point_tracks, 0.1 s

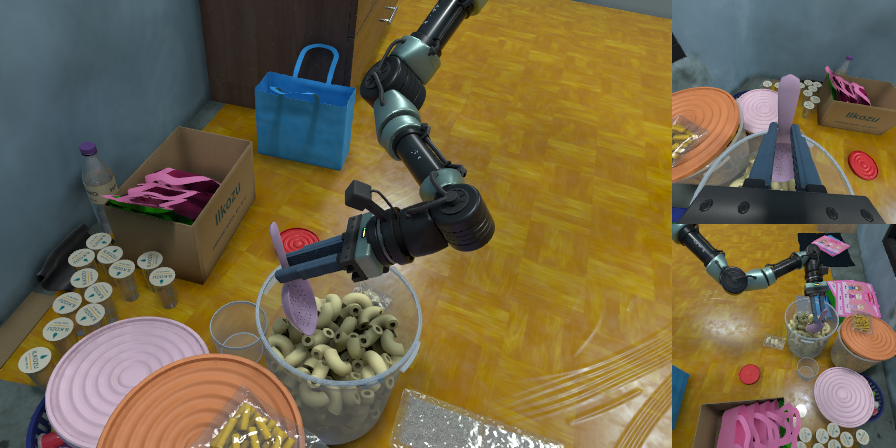R -65 58 647, -86 27 44, 16 -67 72, 18. Camera 800, 7 -72 -69
0: (365.5, 244.1, 0.594)
1: (283.6, 276.8, 0.633)
2: (290.1, 256.0, 0.661)

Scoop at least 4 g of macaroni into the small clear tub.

0: (368.8, 257.0, 0.610)
1: (283.4, 279.0, 0.642)
2: (288.9, 261.4, 0.665)
